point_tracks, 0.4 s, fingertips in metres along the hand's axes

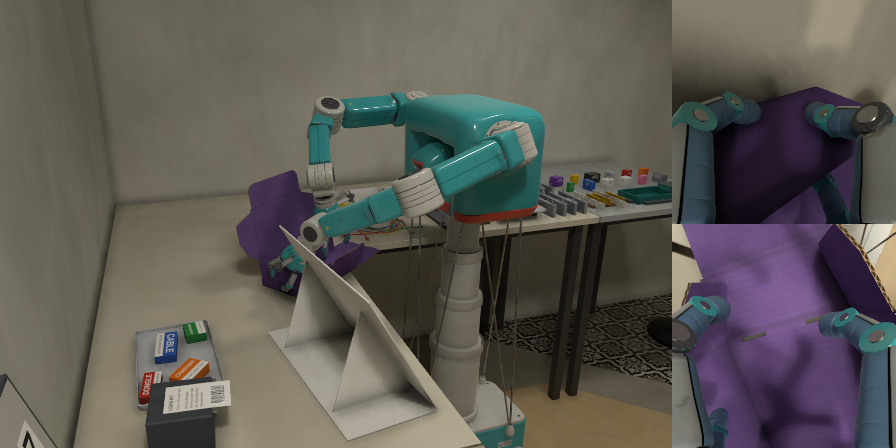R -13 46 1735, 13 83 55, -15 56 -81, 126, tips 0 -56 123, 41 0 123, 0 102 103, -78 0 120. L -141 145 1611, -46 62 64, -89 -27 -37, 55, tips 0 29 122, 31 0 121, 0 -39 122, -27 0 121. Base. Camera 1538, -1 -94 -34
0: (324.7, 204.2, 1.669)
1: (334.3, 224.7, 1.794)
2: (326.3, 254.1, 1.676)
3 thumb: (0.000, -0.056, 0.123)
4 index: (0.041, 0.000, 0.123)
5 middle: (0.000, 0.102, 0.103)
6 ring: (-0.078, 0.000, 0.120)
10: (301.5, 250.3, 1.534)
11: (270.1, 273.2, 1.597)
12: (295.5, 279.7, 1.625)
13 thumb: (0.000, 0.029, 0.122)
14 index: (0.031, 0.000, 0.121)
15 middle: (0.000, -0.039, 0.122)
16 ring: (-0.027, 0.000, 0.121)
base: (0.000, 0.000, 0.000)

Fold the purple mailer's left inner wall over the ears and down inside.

0: (320.9, 209.7, 1.661)
1: (322.5, 236.1, 1.779)
2: (324.9, 260.0, 1.647)
3 thumb: (0.000, -0.053, 0.123)
4 index: (0.040, 0.000, 0.123)
5 middle: (0.000, 0.104, 0.099)
10: (309.1, 250.5, 1.537)
11: (279.0, 274.6, 1.599)
12: (299.2, 279.3, 1.624)
13 thumb: (-0.001, 0.000, 0.105)
14 index: (0.004, 0.011, 0.109)
15 middle: (-0.001, -0.003, 0.104)
16 ring: (0.007, 0.008, 0.101)
